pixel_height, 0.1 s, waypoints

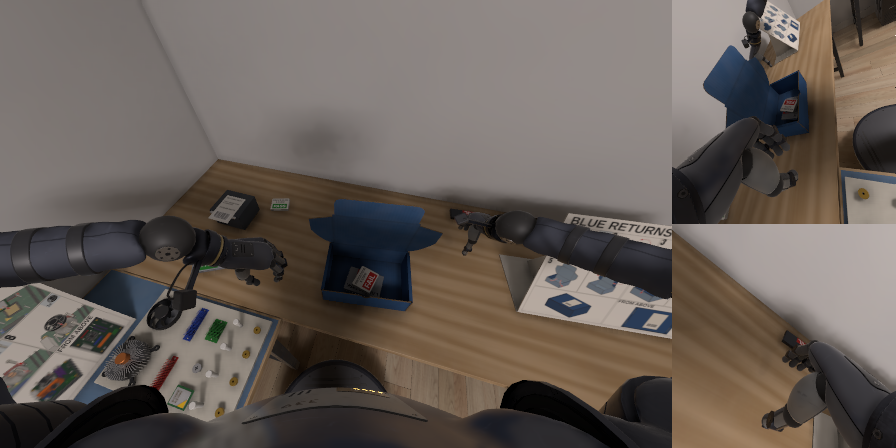R 403 583 395, 0 100 -1, 27 1 96, 83, tips 16 -2 124, 21 96 126, 4 96 126, -12 96 122, -28 97 106. L -163 492 220, 0 100 0, -95 1 -30, 30, tips 15 -24 124, 21 -69 125, 4 -70 125, -13 -70 122, -27 -72 109. Base. Head -1 52. Camera 665, 0 79 61, 100 0 0

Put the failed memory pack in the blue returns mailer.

R465222074501502500501t500499500i500501500m500500500r500500500l500500500 L265277172500502500501t500500500i500499501m500500500r500500500l501500501 E503499
